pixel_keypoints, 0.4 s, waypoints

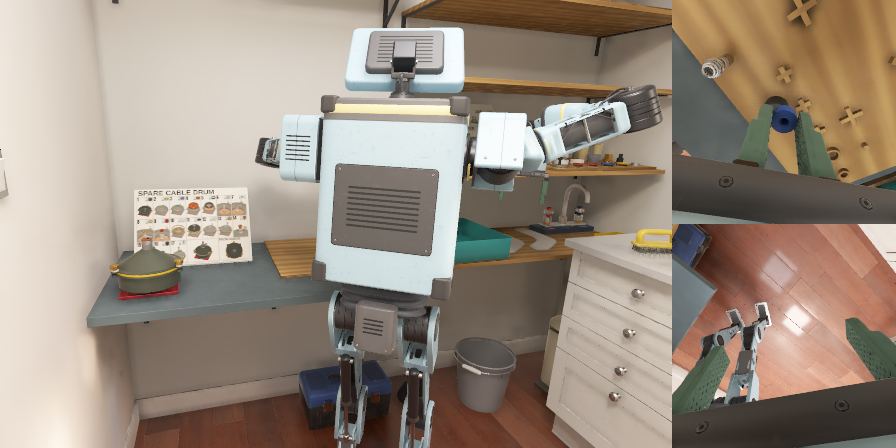R 591 -82 1337, -3 97 25, 95 10 -30, 110. L 59 16 1594, -2 97 26, 44 -22 87, 23. Base. Camera 1359, 3 -97 -25

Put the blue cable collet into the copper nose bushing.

R688404500661458500705463500 L477452465480499462475501468 B500500500
